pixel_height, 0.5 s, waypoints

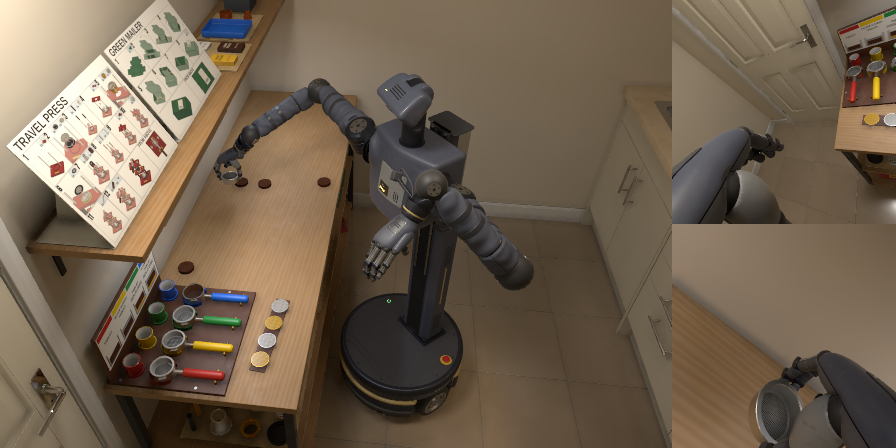R -441 1326 1798, 0 100 0, -99 0 12, 58, tips 15 8 125, 24 82 125, 7 81 126, -10 42 56, -22 41 51. L 114 956 946, 0 100 0, 83 0 56, 96, tips 15 12 123, 21 -106 124, 4 -106 125, -13 -107 122, -28 -104 102. Base. Camera 1440, -1 66 75, 100 1 0

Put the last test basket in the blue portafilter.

R217207114499470500485t501514499i499494500m500492498r500500500l501499501 L385260484 B500500500
